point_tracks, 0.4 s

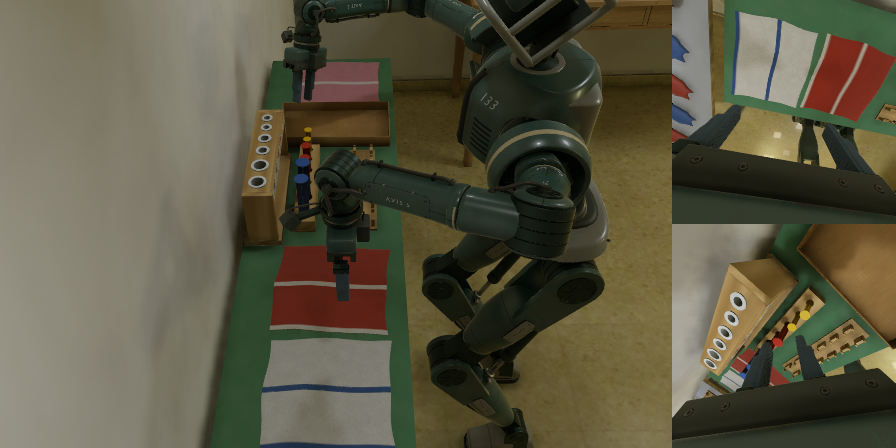R -84 -320 1760, -10 91 40, 62 -26 74, 32. L 14 75 1209, 4 72 69, 3 -69 72, 110. Base. Camera 1195, -4 -72 -69
0: (305.3, 46.8, 1.712)
1: (294.7, 96.6, 1.741)
2: (308.3, 94.0, 1.779)
10: (340.6, 216.0, 1.125)
11: (343.9, 239.8, 1.255)
12: (342.2, 295.7, 1.162)
base: (0.000, 0.000, 0.000)

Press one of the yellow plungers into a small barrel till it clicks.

0: (307.2, 53.8, 1.707)
1: (299.0, 103.3, 1.749)
2: (308.4, 97.0, 1.791)
10: (340.6, 216.1, 1.125)
11: (343.9, 239.8, 1.255)
12: (342.2, 295.7, 1.162)
